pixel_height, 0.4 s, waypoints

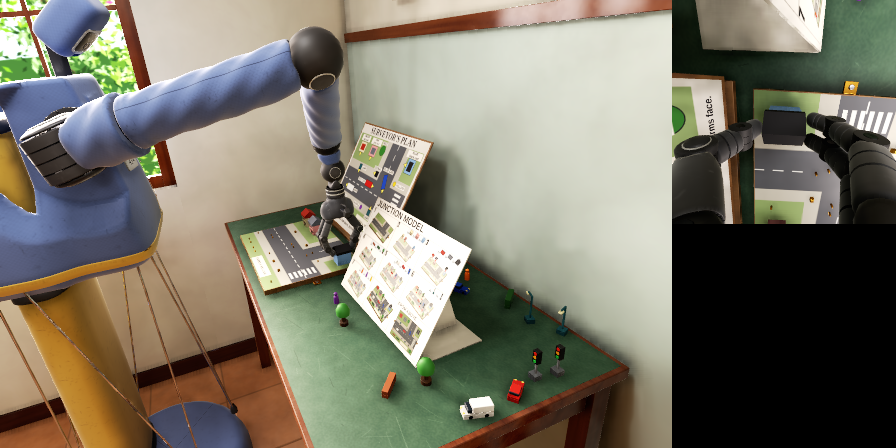R -42 624 1261, 1 100 -2, -93 0 -36, 56, tips 0 -40 176, 15 39 178, -15 39 178. Base. Camera 702, -4 39 92, 100 10 0

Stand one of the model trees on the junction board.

R340244082500500500507t500497500i500503500m500503500 B500500500
